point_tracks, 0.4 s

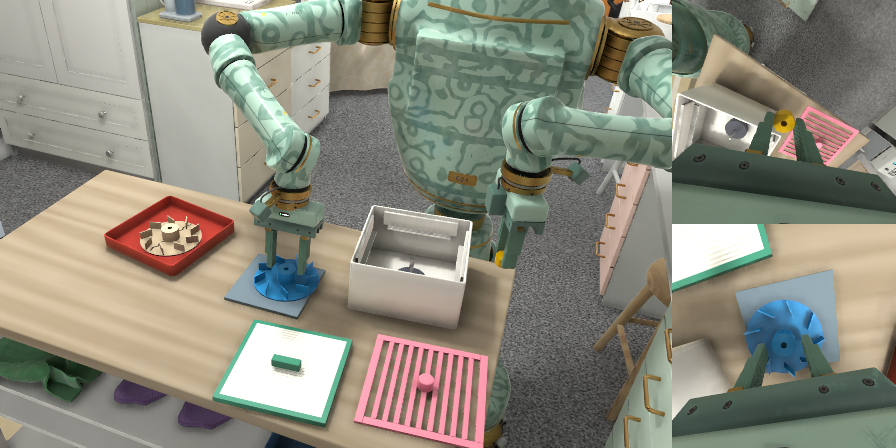R -88 70 1055, -9 89 44, -95 -21 23, 48. L 262 45 912, -4 83 55, 0 55 -83, 28. Base. Camera 693, 3 -83 -56
0: (289.1, 200.9, 1.002)
1: (303.4, 266.4, 1.047)
2: (268.2, 258.0, 1.063)
10: (521.8, 184.5, 0.846)
11: (509.2, 261.7, 0.892)
12: (501.7, 243.1, 0.932)
base: (0.000, 0.000, 0.000)

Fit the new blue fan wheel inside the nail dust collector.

0: (288.9, 207.4, 1.007)
1: (303.2, 272.4, 1.052)
2: (268.0, 263.9, 1.068)
10: (521.8, 184.5, 0.846)
11: (508.7, 260.5, 0.894)
12: (502.1, 244.1, 0.930)
